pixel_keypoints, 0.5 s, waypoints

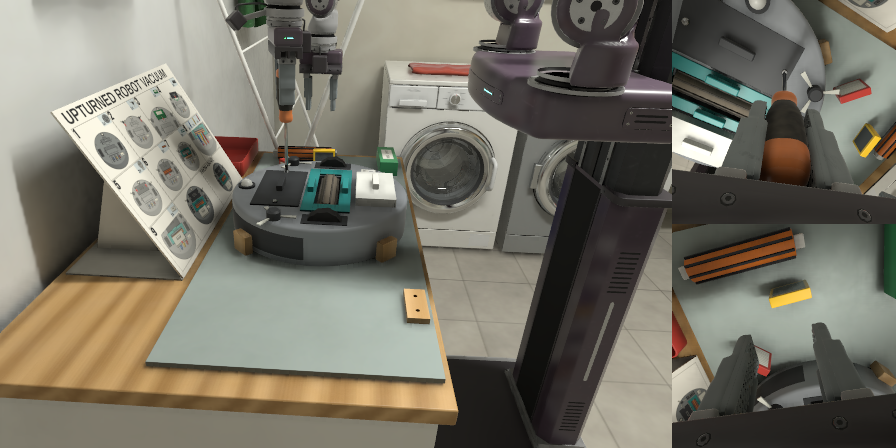R -36 -282 1125, -3 89 46, 100 5 -4, 46. L -96 -242 900, -4 89 46, -25 -46 85, 30. Base. Camera 436, 3 -89 -46

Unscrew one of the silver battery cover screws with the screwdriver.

R485241500 L449208501440308480461310523 B500500500
